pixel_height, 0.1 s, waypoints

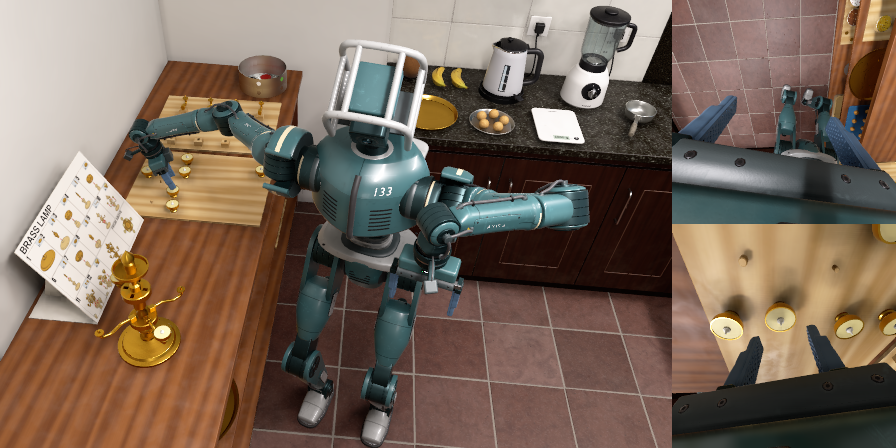R -485 1329 1607, 30 95 7, -24 0 97, 55. L 213 964 815, 0 100 0, -93 0 36, 110. Base. Camera 1407, 3 68 73, 100 -4 0

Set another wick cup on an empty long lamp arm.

R171185053500501500500 L421299443 B499500500
